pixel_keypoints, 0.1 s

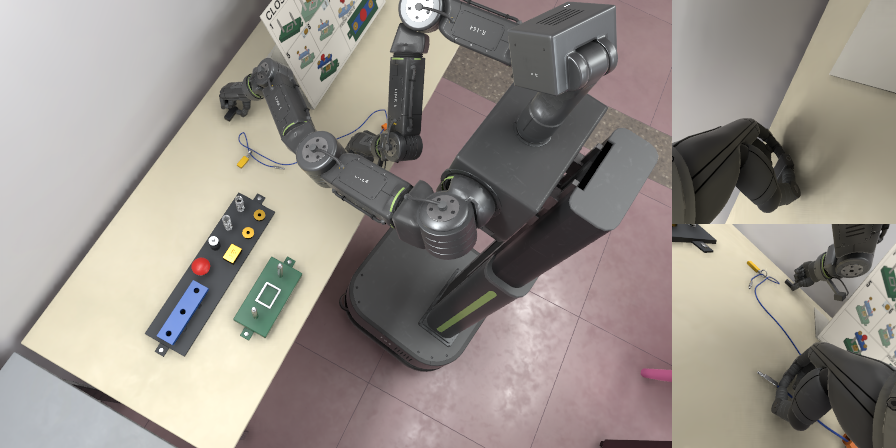R 55 -166 1449, -8 34 94, -77 -61 16, 0, tips 15 33 91, 16 43 92, 6 36 60, -8 34 54, -18 33 48. L -269 -291 1466, -27 63 73, 86 50 -12, 7, tips 15 -25 90, 15 -51 91, 5 -38 52, -9 -36 47, -18 -35 43. Base. Camera 1292, 8 -35 -94

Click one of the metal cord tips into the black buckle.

R527366496t501511494i502490493m500500497r500500498l501500499 L401277492399335495393329495t500494498i501507496m500500500r500501500l500500500 B500500500
